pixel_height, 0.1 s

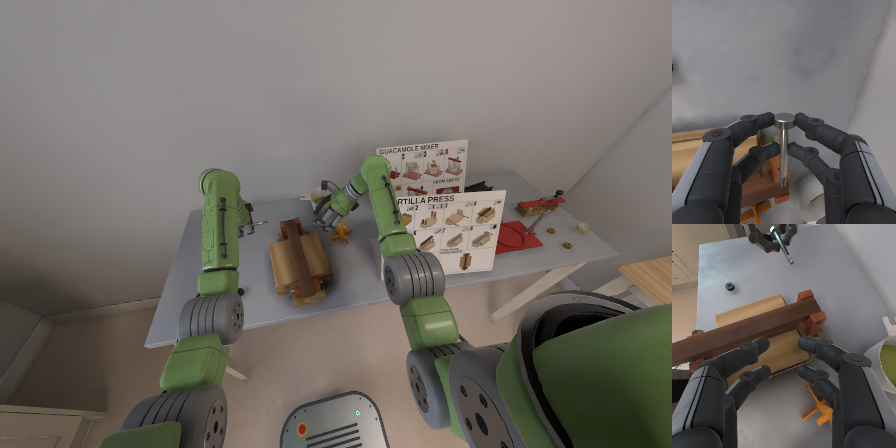R -52 552 525, -64 77 0, 1 1 100, 29, tips 18 -23 146, 18 23 146, -18 23 146, -18 -24 147. L -314 580 520, -11 94 31, -30 -33 89, 18, tips 19 17 146, 18 -17 146, -18 -11 144, -18 11 144. Base. Camera 737, 0 74 68, 100 0 0

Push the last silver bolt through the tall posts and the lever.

R310227136501493500500t500500500i500500500m500500500r500500500 L250230114501500500485t500490496i500515493m500507497r500494498 B500500500
